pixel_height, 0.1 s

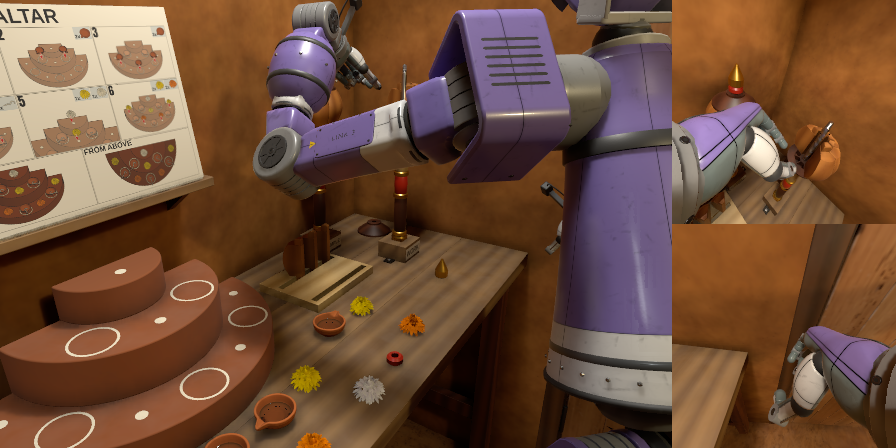R 509 494 1054, -26 91 31, 77 0 64, 30, tips 16 16 107, 16 78 108, 6 43 74, -10 40 66. L 75 117 1116, 72 66 23, 35 -6 -93, 14, tips 15 -26 125, 15 -67 126, 7 -44 75, -10 -40 66. Base. Camera 562, -1 37 93, 100 2 0

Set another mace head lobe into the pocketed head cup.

R556248069500500500501t499501500i500500500m500500500r500500500 L362099417500490503500t500500500i500500500m500500500r500500500 B500500500
